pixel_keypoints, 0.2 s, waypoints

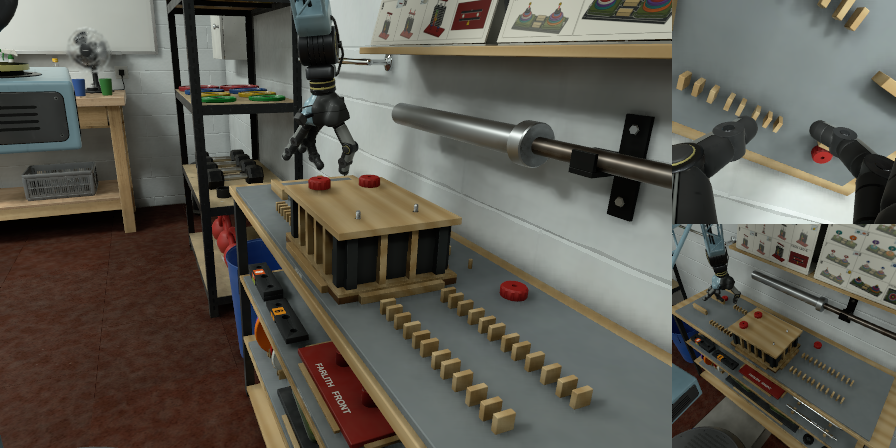R -13 -149 1220, 9 89 45, -76 -23 61, 53, tips 0 -40 176, 30 124 158, 0 37 178, -30 124 157. Camera 389, 1 -94 -33

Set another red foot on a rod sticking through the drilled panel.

R490343550506414542487407550t500499500i500501499m500500500r500500500
